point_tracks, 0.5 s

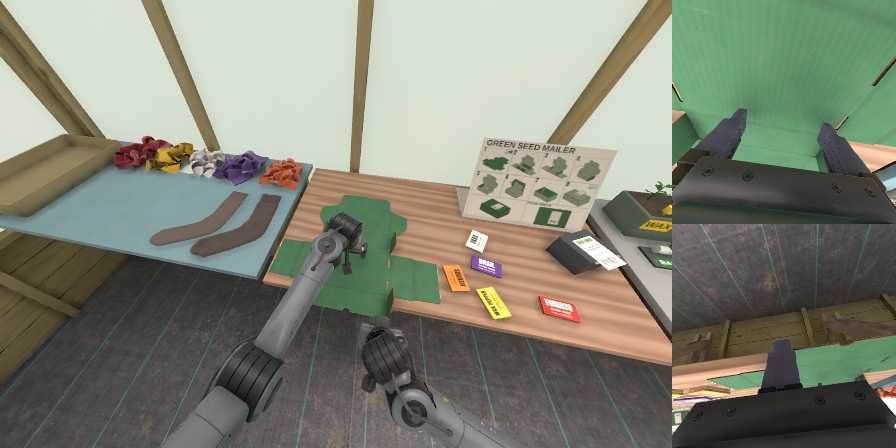R 111 279 628, 10 17 98, -98 -13 13, 0. L 38 93 779, 7 39 92, -98 -13 13, 94. Base. Camera 671, 0 -68 -74
0: (379.8, 340.3, 0.510)
1: (379.6, 326.5, 0.626)
2: (372.2, 325.2, 0.629)
10: (345.5, 239.0, 0.669)
11: (329.8, 248.0, 0.786)
12: (363.3, 253.1, 0.772)
base: (0.000, 0.000, 0.000)

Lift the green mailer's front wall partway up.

0: (376.2, 333.0, 0.542)
1: (377.4, 321.5, 0.658)
2: (370.2, 320.0, 0.661)
10: (345.1, 245.4, 0.693)
11: (330.2, 252.9, 0.811)
12: (362.6, 258.6, 0.795)
